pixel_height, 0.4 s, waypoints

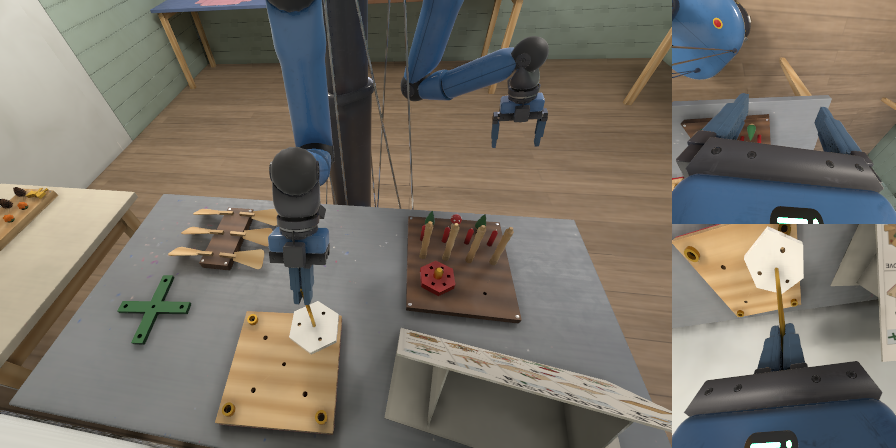R -100 503 270, -5 87 -50, 99 0 -10, 8. L 459 548 744, 15 98 -13, 94 -18 -30, 94. Base. Camera 721, -6 76 65, 100 8 0

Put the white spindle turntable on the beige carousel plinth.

R265325202500498500493 L514140173 B500500500
